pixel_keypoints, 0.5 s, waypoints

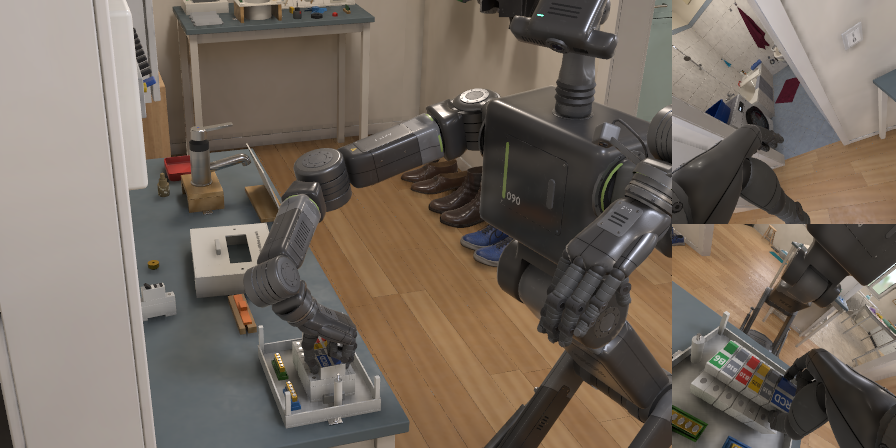R -8 245 1561, -1 89 46, 96 -13 26, 26, tips 15 18 124, 15 72 125, 6 45 63, -10 42 56, -22 41 51. L 286 99 1017, 0 89 46, 85 -23 46, 96, tips 15 12 123, 21 -106 124, 4 -106 125, -13 -107 122, -28 -104 102. Base. Camera 991, 1 -89 -45

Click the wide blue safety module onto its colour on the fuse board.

R495617498486706500502701497t501515498i502486498m500500500r500500500l501500500 L763487500 B500500500
